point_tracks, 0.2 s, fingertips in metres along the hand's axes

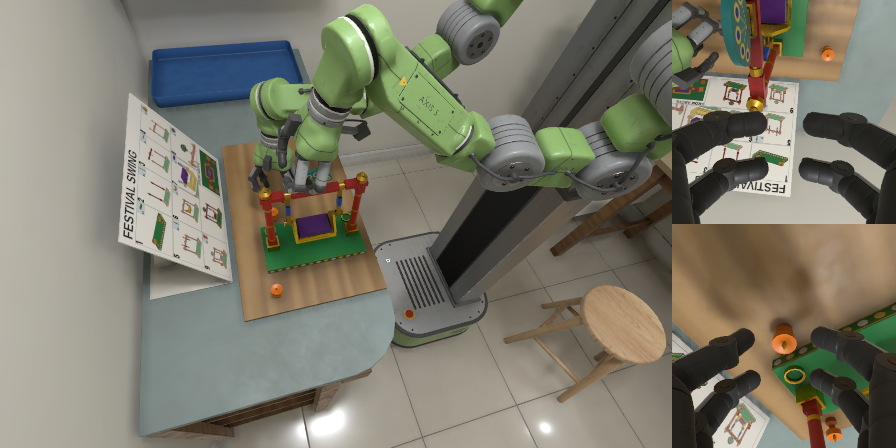R -160 -87 891, -12 68 73, 97 25 -7, 41, tips 18 -29 147, 18 28 147, -18 28 146, -18 -27 146. L -77 -84 603, -41 50 76, 26 86 -43, 23, tips 19 20 130, 18 -19 130, -18 -19 130, -18 19 130. Base. Camera 813, 8 -54 -84
0: (273.2, 151.8, 0.804)
1: (262.6, 187.0, 0.893)
2: (284.8, 192.6, 0.889)
3 thumb: (0.018, -0.029, 0.147)
4 index: (0.018, 0.028, 0.147)
5 middle: (-0.018, 0.028, 0.146)
6 ring: (-0.018, -0.027, 0.146)
10: (316.9, 126.8, 0.512)
11: (294.3, 185.3, 0.594)
12: (289.3, 165.9, 0.612)
13 thumb: (0.019, 0.020, 0.130)
14 index: (0.018, -0.019, 0.130)
15 middle: (-0.018, -0.019, 0.130)
16 ring: (-0.018, 0.019, 0.130)
base: (0.000, 0.000, 0.000)

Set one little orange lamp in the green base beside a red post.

0: (273.3, 161.0, 0.824)
1: (262.8, 194.4, 0.913)
2: (284.7, 200.1, 0.909)
4 index: (0.018, 0.029, 0.147)
5 middle: (-0.018, 0.029, 0.146)
6 ring: (-0.018, -0.028, 0.147)
10: (316.8, 127.0, 0.512)
11: (294.3, 185.5, 0.594)
12: (289.3, 166.0, 0.612)
14 index: (0.018, -0.020, 0.131)
